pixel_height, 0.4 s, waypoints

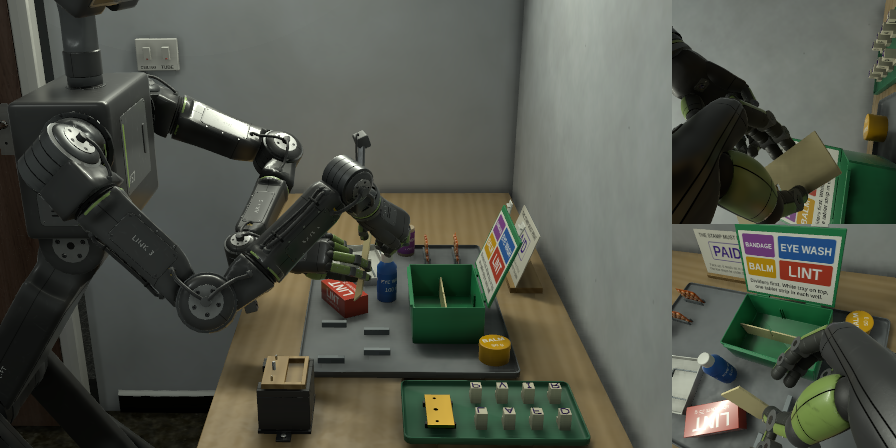R 65 555 1391, -25 71 66, 96 28 6, 26, tips 15 26 124, 24 67 125, 6 68 125, -10 40 66, -22 39 59. L 30 630 1392, 87 41 26, -46 54 71, 34, tips 16 -23 124, 24 -72 125, 6 -71 125, -10 -43 56, -22 -42 51. Base. Camera 778, -1 35 94, 100 2 0

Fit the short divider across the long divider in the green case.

R374239216500500500499t500500500i500500500m500500500r500500500l501500499 L358273149500500499485t500489498i500503499m500505499r500501500l501501501 B500500500
